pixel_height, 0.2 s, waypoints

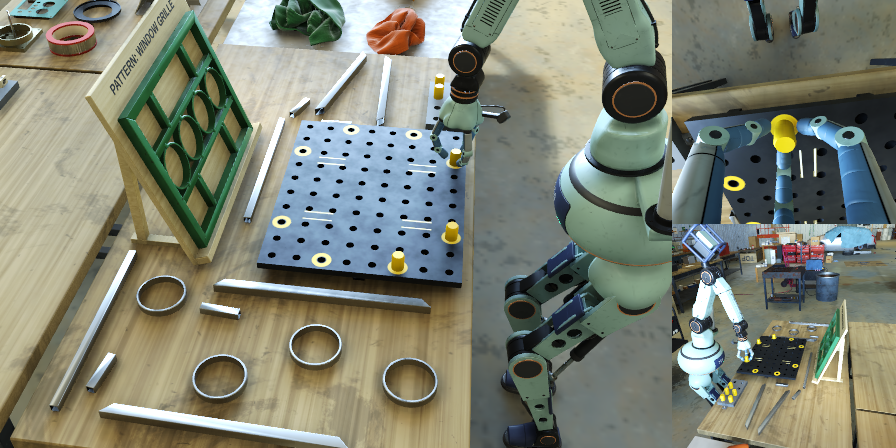R 263 1034 1393, -1 100 -2, -71 -2 -70, 34, tips 0 -25 145, 22 12 146, -22 12 146. Base. Camera 1098, 0 67 75, 100 1 0

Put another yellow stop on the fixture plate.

R455153067500500500504t500498501i501501500m498501500 B500500500
